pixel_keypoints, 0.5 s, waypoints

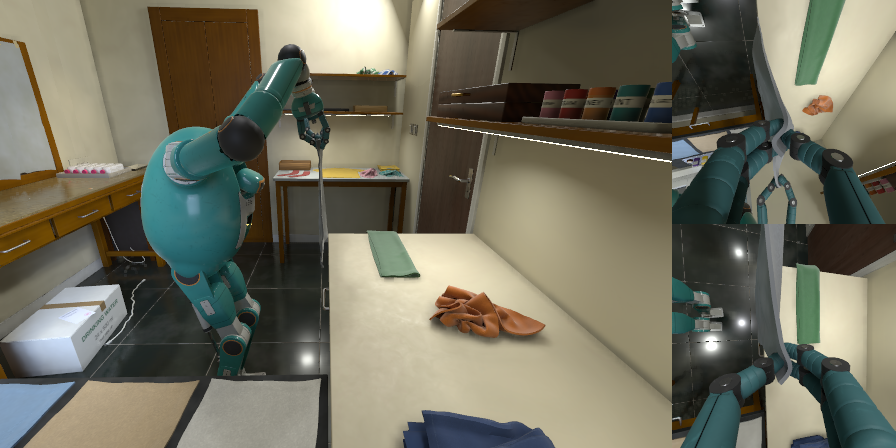R -51 -245 925, 27 77 57, 95 -29 -6, 0, tips 0 -7 145, 12 4 147, -12 6 148. L -62 -324 1139, 28 94 -19, 95 -30 -5, 0, tips 0 4 145, 12 -5 147, -12 -1 145. Base. Camera 1347, 1 -93 -36

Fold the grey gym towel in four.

R470320498479380498485377498t500528482i500476486m500474485 L474329499485369500480371500t500472481i500525486m500519488 B481556487
